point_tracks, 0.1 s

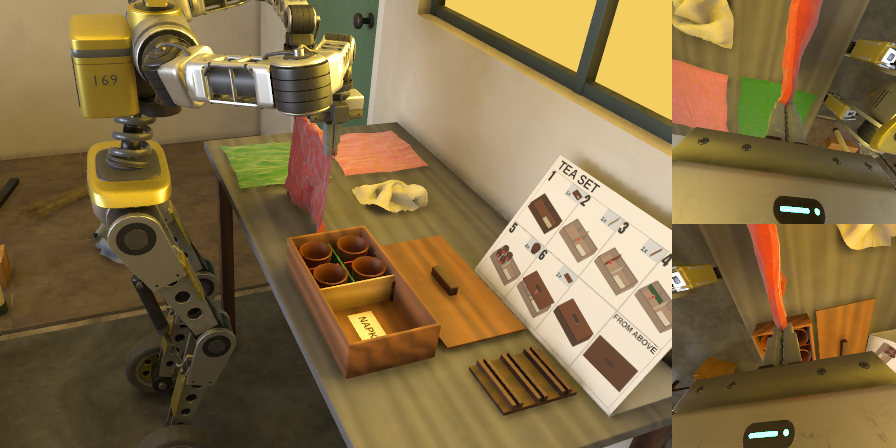R -11 -156 1314, -7 84 54, 93 -14 34, 2. L -92 -271 1486, -7 84 54, -93 14 -34, 2. Base. Camera 803, 7 -84 -53
0: (333.5, 93.5, 1.250)
1: (324.8, 148.7, 1.311)
2: (334.6, 147.7, 1.318)
10: (297.8, 58.1, 1.421)
11: (291.6, 108.4, 1.482)
12: (300.4, 107.7, 1.489)
base: (0.000, 0.000, 0.000)

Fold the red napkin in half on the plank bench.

0: (342.0, 97.6, 1.261)
1: (333.6, 152.3, 1.322)
2: (342.4, 151.2, 1.329)
10: (305.8, 62.0, 1.433)
11: (299.7, 111.6, 1.495)
12: (307.7, 110.9, 1.501)
